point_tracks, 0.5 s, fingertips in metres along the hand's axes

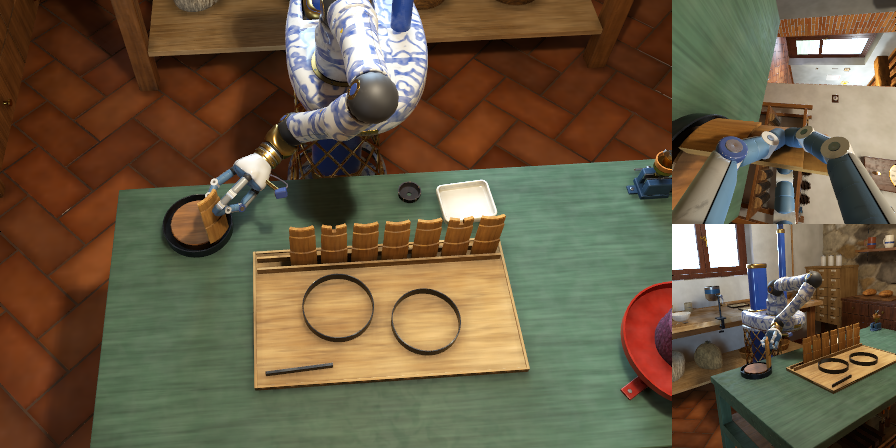R -260 -34 1568, -65 73 -21, -51 -62 -60, 4, tips 0 -5 146, 6 4 146, -16 10 146. Base. Camera 1442, 0 -54 -84
0: (253.7, 169.0, 1.593)
1: (220.1, 211.2, 1.575)
2: (213.5, 204.2, 1.561)
3 thumb: (0.000, -0.005, 0.146)
4 index: (0.006, 0.004, 0.146)
5 middle: (-0.016, 0.010, 0.146)
base: (0.000, 0.000, 0.000)

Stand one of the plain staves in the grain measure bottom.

0: (254.2, 171.7, 1.600)
1: (221.3, 214.5, 1.583)
2: (213.1, 205.6, 1.565)
3 thumb: (0.000, 0.012, 0.135)
4 index: (-0.016, -0.009, 0.129)
5 middle: (0.007, -0.004, 0.131)
